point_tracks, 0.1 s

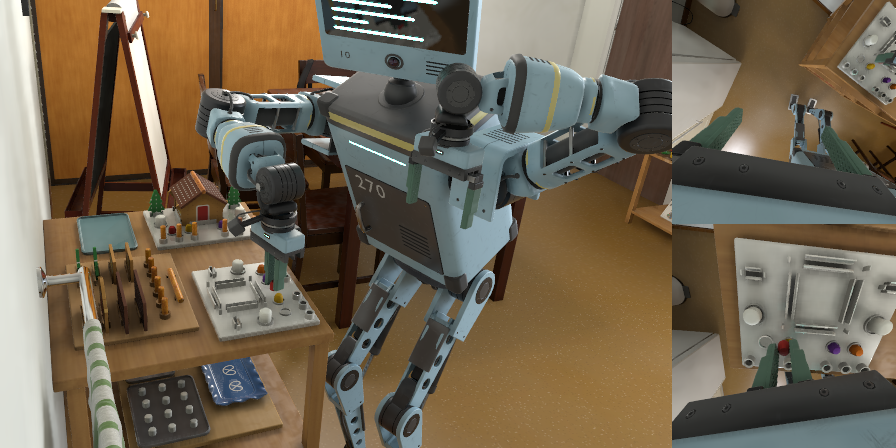R -121 112 1292, -9 89 44, -66 -39 65, 17. L 176 -27 1129, -8 90 43, -68 -37 64, 110. Base. Camera 740, 8 -90 -43
0: (276.8, 225.5, 1.239)
1: (279.2, 284.2, 1.280)
2: (268.1, 275.9, 1.304)
10: (448.7, 140.5, 1.077)
11: (409.3, 194.1, 1.170)
12: (468.2, 221.1, 1.087)
base: (0.000, 0.000, 0.000)

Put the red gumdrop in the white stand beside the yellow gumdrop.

0: (287.9, 235.2, 1.230)
1: (290.3, 294.0, 1.271)
2: (279.2, 285.8, 1.294)
10: (448.6, 140.4, 1.077)
11: (409.1, 193.9, 1.170)
12: (468.0, 220.9, 1.087)
